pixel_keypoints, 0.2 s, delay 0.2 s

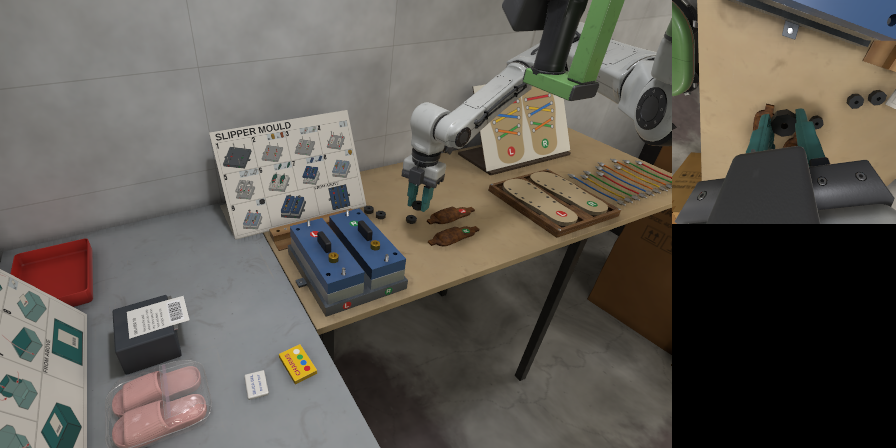R 216 -55 1119, -1 81 59, -79 -37 49, 29. Base. Camera 717, 1 -81 -58

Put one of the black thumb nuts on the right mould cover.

R578418447580480465565484435 B500500500
